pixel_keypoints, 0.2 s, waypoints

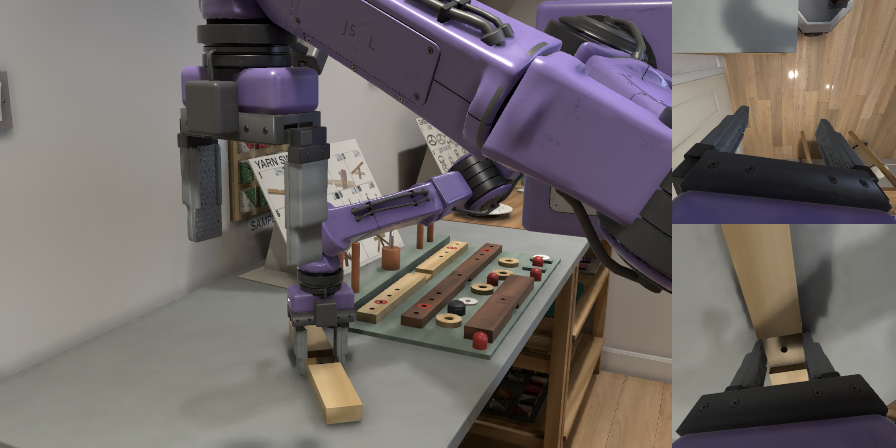R -24 215 1098, 0 97 24, 98 -5 21, 50. L -63 8 533, -1 97 24, 78 15 -60, 94. Base. Camera 490, 0 -97 -24

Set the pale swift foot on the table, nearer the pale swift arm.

R484599501465711502503705500 L412271500 B500500500
